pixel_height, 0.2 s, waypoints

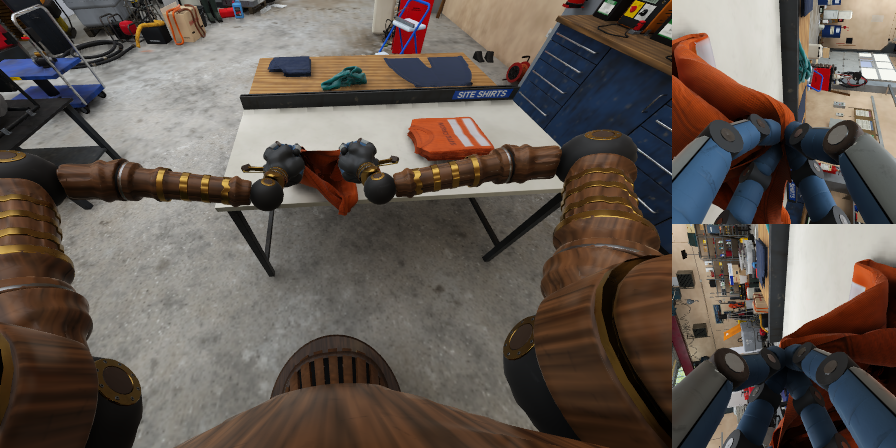R 40 494 664, -25 27 93, -63 68 -37, 3, tips 0 -10 180, 11 1 182, -2 13 181, -8 1 182. L -151 494 650, 8 27 96, -70 -67 25, 6, tips 0 11 179, 14 -1 180, 1 -15 181, -9 2 181. Base. Head -5 55. Camera 707, 0 82 57, 100 0 0

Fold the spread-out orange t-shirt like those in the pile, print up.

R346137238495500499497t500534474i450500459m502453460r548499459 L290139238495501501494t500468477i454501463m499546462r546498459 B500500500 E499500
